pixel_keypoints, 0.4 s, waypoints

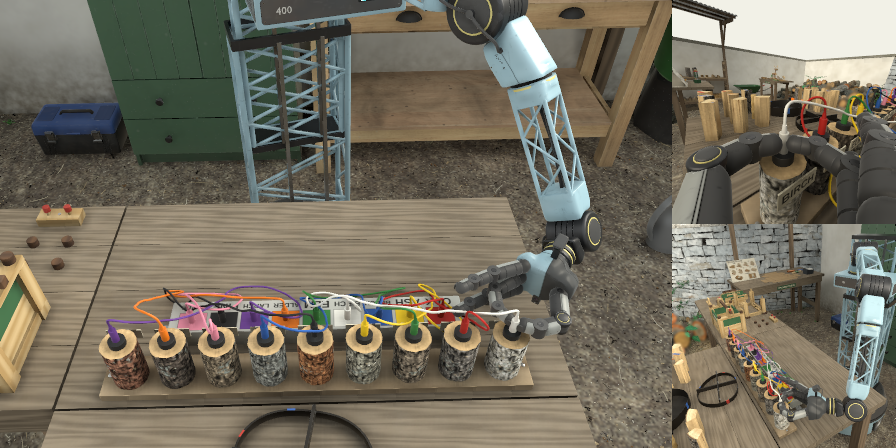R 303 170 992, -60 56 -58, -80 -41 44, 4, tips 0 -14 158, 30 102 174, 0 13 161, -30 98 175. Camera 1751, -1 -73 -69

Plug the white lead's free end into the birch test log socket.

R705581499681650500672642498t500520486i500500500m500468476r500501499
